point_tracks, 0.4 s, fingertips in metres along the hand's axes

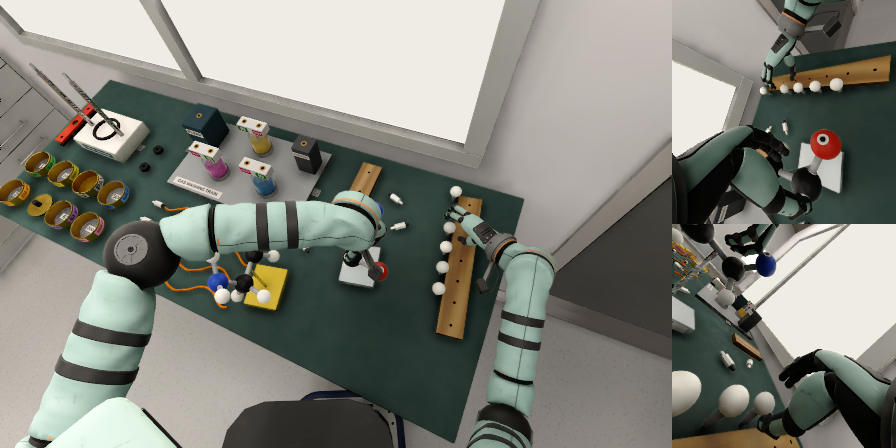R 275 8 840, -16 0 99, -49 -87 -8, 47, tips 13 10 105, 18 69 105, 4 69 105. L 50 50 732, -27 53 81, -68 49 -55, 55, tips 11 -6 105, 18 -71 105, 3 -74 105. Base. Camera 850, -13 -46 -88
0: (483.7, 227.4, 0.721)
1: (461.3, 239.2, 0.843)
2: (447.8, 213.9, 0.837)
3 thumb: (0.013, 0.010, 0.105)
4 index: (0.018, 0.069, 0.105)
5 middle: (0.004, 0.069, 0.105)
10: (382.3, 215.4, 0.635)
11: (347.9, 258.1, 0.712)
12: (371.7, 238.4, 0.753)
13 thumb: (0.011, -0.006, 0.105)
14 index: (0.018, -0.071, 0.105)
15 middle: (0.003, -0.074, 0.105)
base: (0.000, 0.000, 0.000)

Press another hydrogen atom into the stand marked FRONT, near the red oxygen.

0: (482.9, 227.1, 0.722)
1: (460.7, 239.0, 0.843)
2: (447.3, 213.7, 0.838)
3 thumb: (0.013, 0.009, 0.105)
4 index: (0.017, 0.069, 0.105)
10: (371.3, 215.2, 0.629)
11: (341.8, 255.3, 0.715)
12: (372.3, 241.3, 0.743)
13 thumb: (0.012, -0.006, 0.105)
14 index: (0.018, -0.072, 0.105)
15 middle: (0.003, -0.072, 0.105)
